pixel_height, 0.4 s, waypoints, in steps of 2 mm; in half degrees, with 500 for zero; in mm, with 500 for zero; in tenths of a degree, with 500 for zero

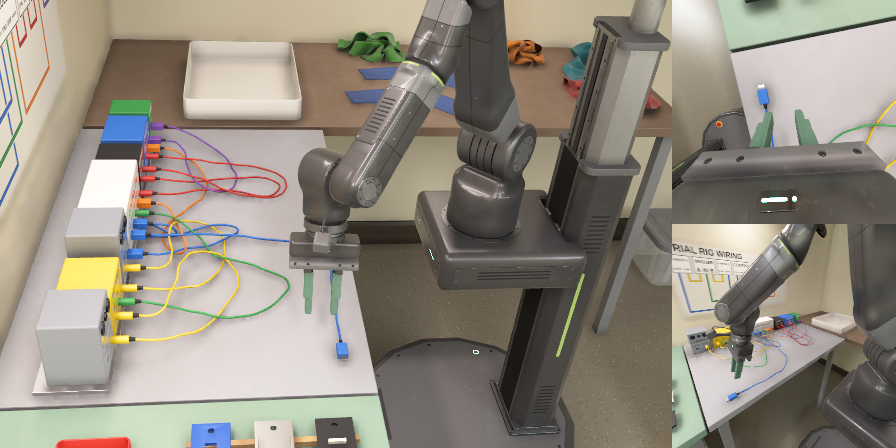R 27 813 956, 1 97 -26, -100 0 -2, 31. Base. Camera 1689, 4 56 83, 100 -6 0

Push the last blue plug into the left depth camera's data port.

R344327428500490500500
